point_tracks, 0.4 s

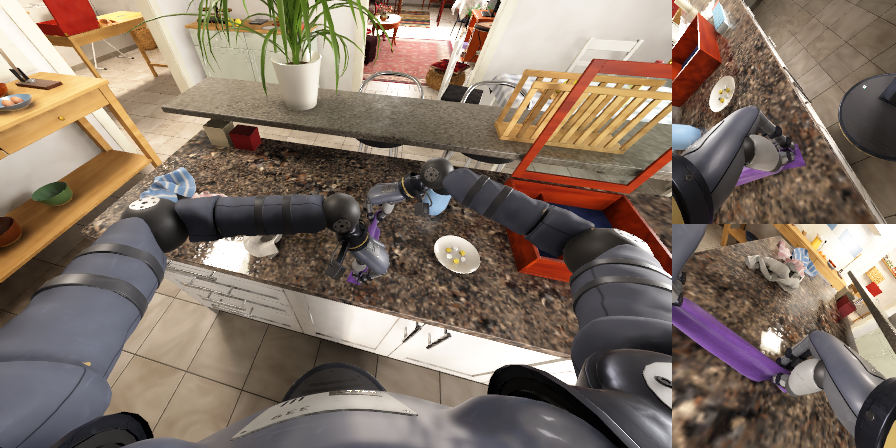R 114 -17 680, -9 60 79, -96 -27 10, 0, tips 16 36 125, 25 49 125, 6 47 126, -10 43 56, -22 42 51. L 65 133 561, -20 57 80, -96 -29 -4, 0, tips 13 -33 126, 23 -45 124, 6 -48 126, -10 -43 56, -22 -41 51. Base. Head -6 52. Camera 545, 0 -62 -78
0: (382.5, 188.6, 0.585)
1: (375.6, 218.2, 0.679)
2: (369.2, 216.4, 0.681)
3: (0.016, 0.036, 0.125)
4: (0.025, 0.049, 0.125)
5: (0.006, 0.047, 0.126)
6: (-0.010, 0.043, 0.056)
7: (-0.022, 0.042, 0.051)
10: (377.9, 254.0, 0.466)
11: (357.0, 274.8, 0.561)
12: (364.6, 277.1, 0.562)
13: (0.013, -0.033, 0.126)
14: (0.023, -0.045, 0.124)
15: (0.006, -0.048, 0.126)
16: (-0.010, -0.043, 0.056)
17: (-0.022, -0.041, 0.051)
base: (0.000, 0.000, 0.000)
head: (-0.099, 0.902)

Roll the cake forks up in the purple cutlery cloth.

0: (388.9, 189.6, 0.583)
1: (383.8, 219.8, 0.675)
2: (377.2, 218.1, 0.678)
3: (0.019, 0.066, 0.111)
4: (0.019, 0.035, 0.119)
5: (0.004, 0.033, 0.117)
10: (384.9, 255.6, 0.462)
11: (366.4, 277.3, 0.558)
12: (374.2, 279.5, 0.557)
13: (0.019, -0.068, 0.111)
14: (0.019, -0.034, 0.119)
15: (0.005, -0.033, 0.117)
